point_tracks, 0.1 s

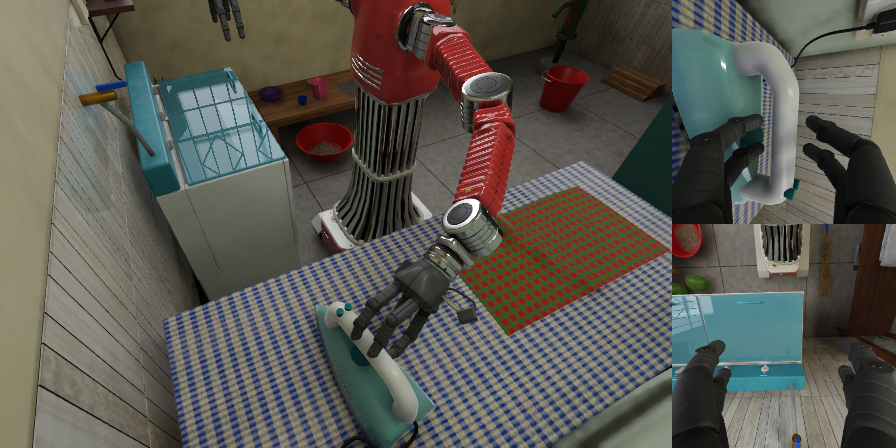R -290 -532 971, 1 68 74, 43 66 -62, 126, tips 18 -74 147, 18 74 147, -18 74 147, -18 -74 147. L 59 184 559, -66 75 -5, -41 -42 -81, 47, tips 18 31 147, 18 -31 147, -18 -31 147, -18 31 147. Camera 670, -1 -68 -74
0: (215.1, -29.2, 0.882)
1: (220.2, 15.6, 1.016)
2: (233.5, 33.4, 0.926)
3: (0.018, -0.074, 0.147)
4: (0.018, 0.074, 0.147)
5: (-0.018, 0.074, 0.147)
6: (-0.018, -0.074, 0.147)
10: (423.4, 283.3, 0.566)
11: (365.8, 339.1, 0.532)
12: (380.1, 345.8, 0.586)
13: (0.018, 0.031, 0.147)
14: (0.018, -0.031, 0.147)
15: (-0.018, -0.031, 0.147)
16: (-0.018, 0.031, 0.147)

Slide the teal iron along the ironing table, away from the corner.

0: (215.3, -29.2, 0.882)
1: (220.4, 15.6, 1.016)
2: (233.6, 33.4, 0.926)
10: (423.4, 283.4, 0.566)
11: (366.2, 339.4, 0.533)
12: (380.0, 345.9, 0.585)
13: (0.018, 0.029, 0.147)
14: (0.018, -0.029, 0.147)
15: (-0.018, -0.029, 0.147)
16: (-0.018, 0.029, 0.147)
